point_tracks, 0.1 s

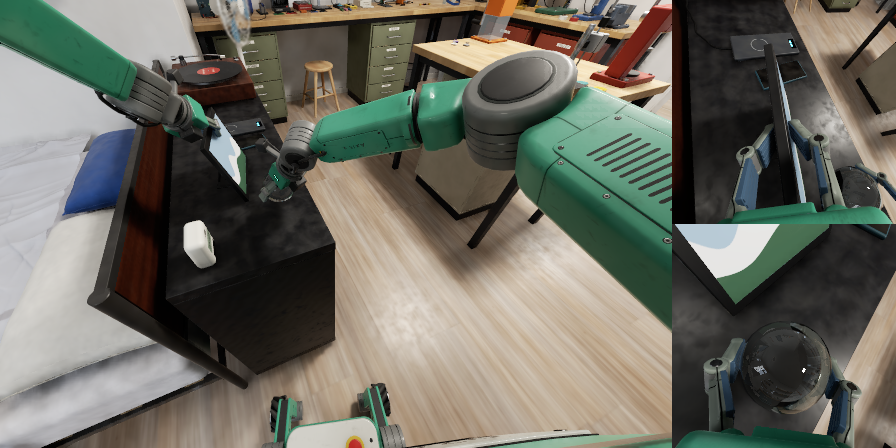R -159 -98 670, -43 26 87, 68 -54 50, 86. L -316 -230 618, 3 -6 100, 93 -37 -5, 13. Base. Camera 483, 0 -67 -75
0: (288.7, 167.8, 0.566)
1: (261.6, 197.0, 0.644)
2: (292.1, 178.9, 0.696)
10: (179.0, 114.4, 0.499)
11: (216.7, 130.1, 0.617)
12: (205.1, 135.2, 0.619)
base: (0.000, 0.000, 0.000)

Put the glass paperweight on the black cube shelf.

0: (288.9, 167.8, 0.566)
1: (263.3, 196.2, 0.646)
2: (290.9, 179.8, 0.694)
10: (179.9, 116.9, 0.502)
11: (215.2, 133.3, 0.621)
12: (207.9, 136.5, 0.622)
